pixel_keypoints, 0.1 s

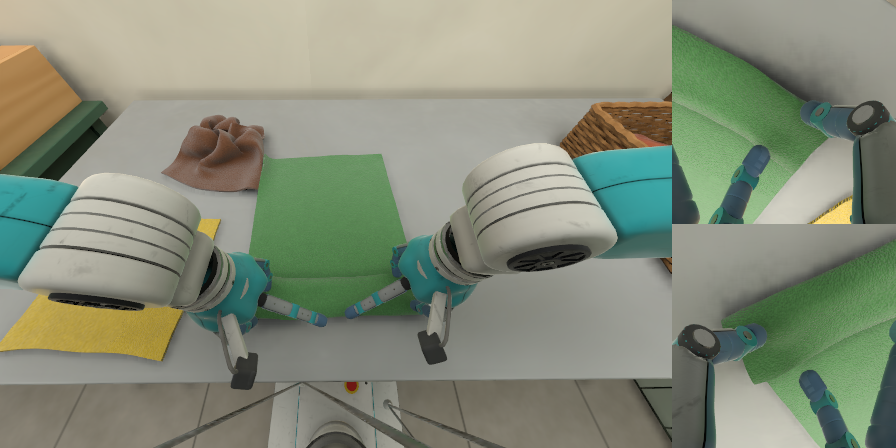R 105 94 352, -12 48 87, -40 -83 40, 36, tips 0 -25 123, 95 0 110, 0 25 123, -96 0 109. L -111 112 341, 10 46 88, -27 87 -42, 34, tips 0 24 123, 96 0 108, 0 -23 123, -92 0 112. Base. Head 0 54. Camera 394, 0 -58 -81

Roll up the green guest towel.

R614564499579627505561578498t500501500i501500499m500499500r500500500 L375594503415647509429595501t500499500i500500500m500501500r496500496 B500500500
